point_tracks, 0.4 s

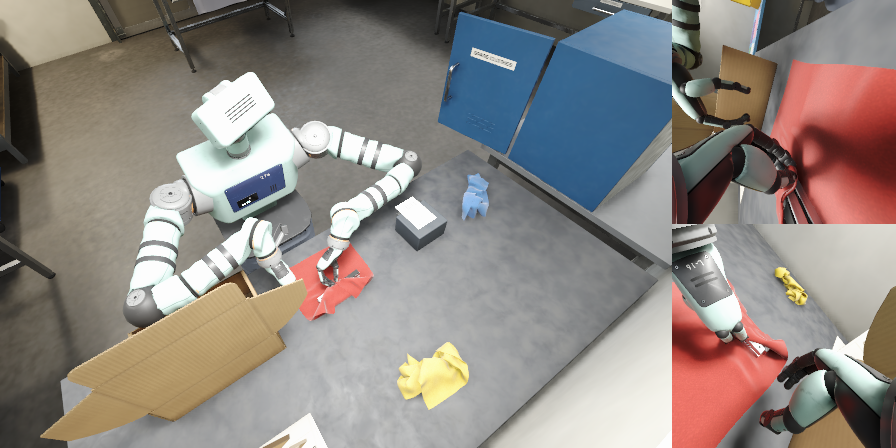R -132 177 953, -1 52 86, 61 68 -41, 39, tips 12 14 105, 18 65 106, 3 66 106. L -7 172 1011, 31 84 44, 84 -46 28, 0, tips 10 -35 103, 18 -47 105, 3 -46 103. Base. Camera 925, -7 -60 -79
0: (283.6, 268.1, 0.850)
1: (283.1, 277.2, 0.965)
2: (294.6, 292.9, 0.941)
3: (0.012, 0.014, 0.105)
4: (0.018, 0.065, 0.106)
5: (0.003, 0.066, 0.106)
10: (319.3, 247.7, 0.958)
11: (335.3, 278.1, 1.014)
12: (329.7, 281.5, 1.008)
13: (0.010, -0.035, 0.103)
14: (0.018, -0.047, 0.105)
15: (0.003, -0.046, 0.103)
base: (0.000, 0.000, 0.000)

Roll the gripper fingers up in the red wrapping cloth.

0: (283.8, 268.3, 0.850)
1: (283.2, 277.4, 0.965)
2: (294.8, 293.2, 0.941)
3: (0.012, 0.013, 0.105)
10: (319.6, 248.0, 0.959)
11: (335.6, 278.1, 1.015)
12: (329.9, 281.6, 1.010)
13: (0.013, -0.034, 0.103)
14: (0.017, -0.047, 0.105)
15: (0.003, -0.049, 0.105)
